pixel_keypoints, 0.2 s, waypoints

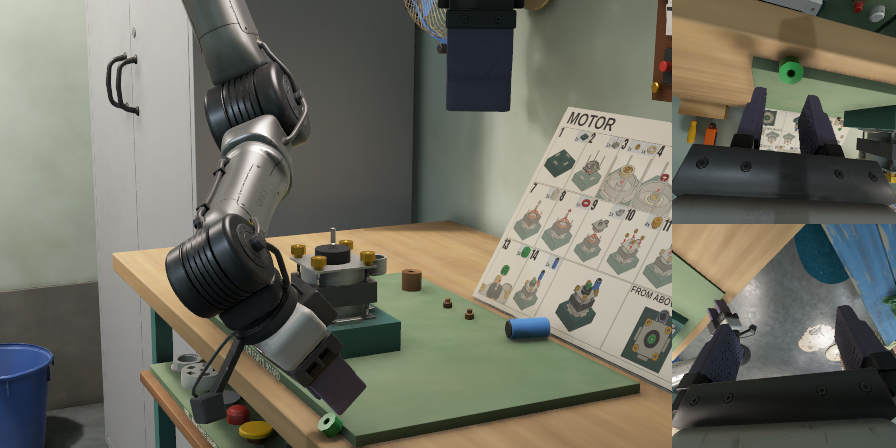R 93 -92 704, 0 98 21, -10 21 -97, 94. L -2 155 1024, 58 68 45, -45 -18 87, 33. Base. Camera 418, 0 -98 -21

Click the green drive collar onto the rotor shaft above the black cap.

R644086500 L421634504485741502510767502
